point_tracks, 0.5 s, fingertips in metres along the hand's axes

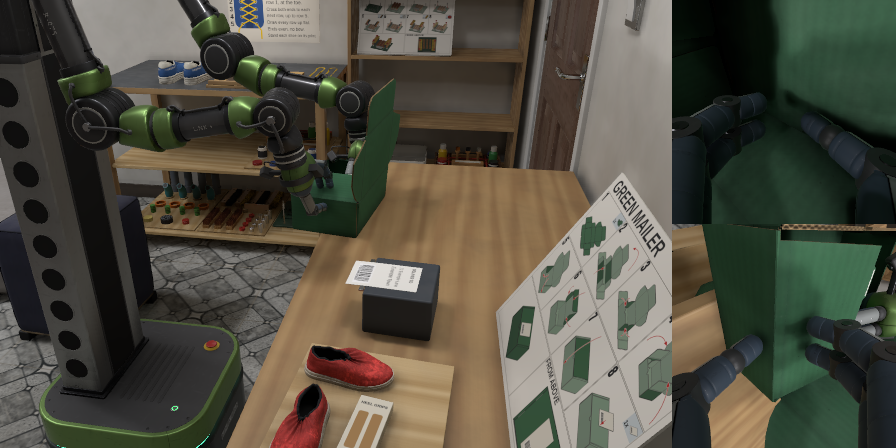R -28 -62 1228, 38 32 87, 8 -94 32, 33, tips 0 -25 146, 12 26 147, -12 24 146. L 52 -51 1341, -9 96 -28, 37 29 88, 26, tips 0 22 145, 12 -21 146, -12 -21 147. Base. Camera 1378, -1 -90 -44
0: (296.9, 170.5, 1.124)
1: (320.7, 205.3, 1.220)
2: (322.9, 181.9, 1.237)
3 thumb: (0.000, -0.025, 0.146)
4 index: (0.012, 0.026, 0.147)
5 middle: (-0.012, 0.024, 0.146)
10: (361.6, 152.0, 1.375)
11: (361.1, 203.8, 1.362)
12: (354.3, 197.3, 1.321)
13 thumb: (0.000, 0.022, 0.145)
14 index: (0.012, -0.021, 0.146)
15 middle: (-0.012, -0.021, 0.147)
base: (0.000, 0.000, 0.000)

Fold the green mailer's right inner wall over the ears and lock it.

0: (306.4, 154.3, 1.164)
1: (320.6, 206.9, 1.226)
2: (327.0, 189.9, 1.260)
4 index: (0.012, 0.024, 0.147)
10: (360.9, 156.9, 1.381)
11: (362.2, 210.5, 1.383)
12: (350.9, 199.8, 1.314)
13 thumb: (0.000, 0.054, 0.147)
14 index: (0.012, -0.022, 0.147)
15 middle: (-0.012, -0.022, 0.147)
